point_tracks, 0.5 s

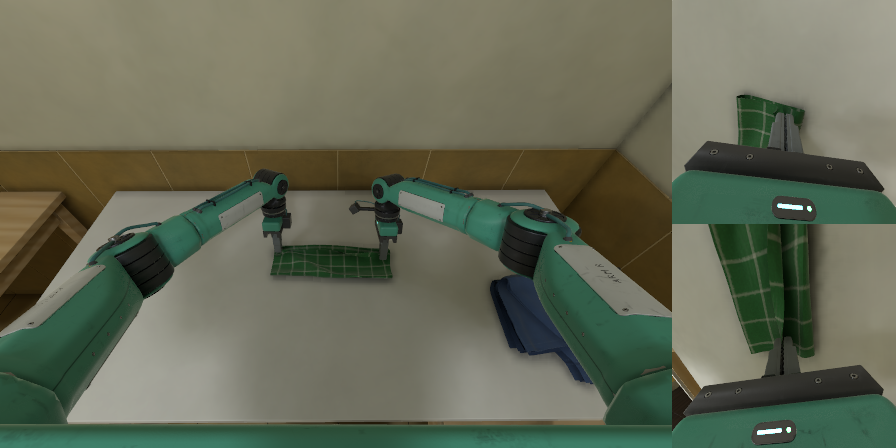R 139 91 875, -1 89 46, 0 -46 89, 2. L -174 70 887, -1 85 53, 2 -53 85, 1. Base. Head 0 49. Camera 1545, 0 -66 -75
0: (385.4, 217.3, 0.820)
1: (382.4, 255.6, 0.865)
2: (381.3, 251.5, 0.885)
10: (273.2, 211.8, 0.824)
11: (277.9, 244.2, 0.896)
12: (276.6, 248.5, 0.878)
base: (0.000, 0.000, 0.000)
head: (0.001, 0.849)

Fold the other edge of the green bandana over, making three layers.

0: (385.3, 214.0, 0.821)
1: (383.3, 256.6, 0.848)
2: (380.0, 243.3, 0.910)
10: (272.9, 209.1, 0.823)
11: (279.3, 236.5, 0.918)
12: (275.2, 250.6, 0.860)
